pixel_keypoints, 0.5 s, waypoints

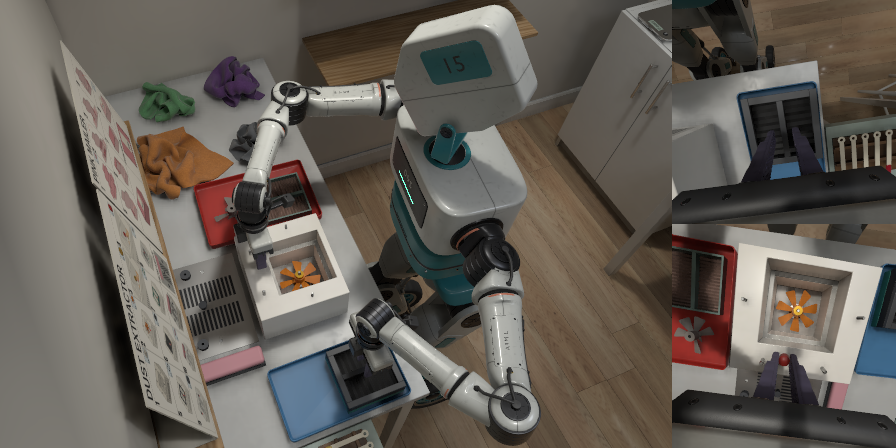R -188 88 1416, -3 55 83, 36 78 -51, 19. L 70 327 1345, -3 55 83, 37 78 -50, 32. Base. Camera 1386, 3 -55 -84

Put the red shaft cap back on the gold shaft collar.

R459510516459544511462554518 L533678500 B500500500
